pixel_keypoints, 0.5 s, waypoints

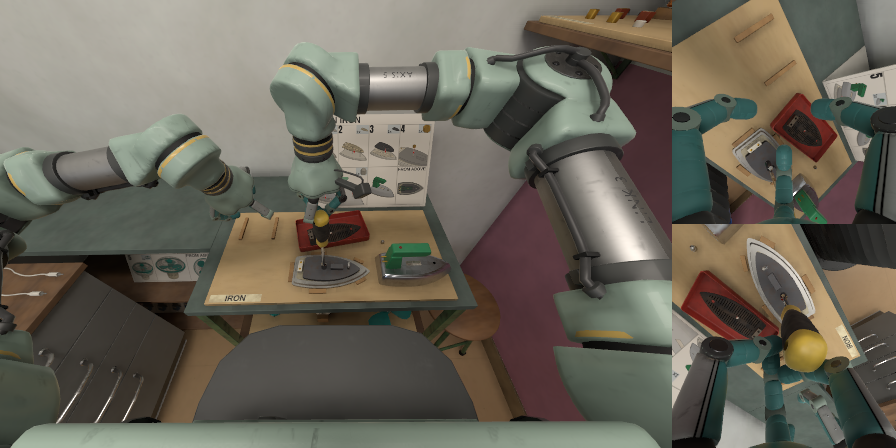R -34 -11 459, 0 67 75, -90 32 -29, 13, tips 0 -9 140, -17 11 125, -11 -9 138. L -199 -41 526, 2 22 97, -3 -97 23, 57, tips 0 37 139, 32 -18 138, -32 -18 138. Base. Camera 561, 0 -67 -75

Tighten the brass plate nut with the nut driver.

R481416499488489495479492503t500509499i512489512m516503497 L389443500416447502414498499i500500501m500500500 B500500500
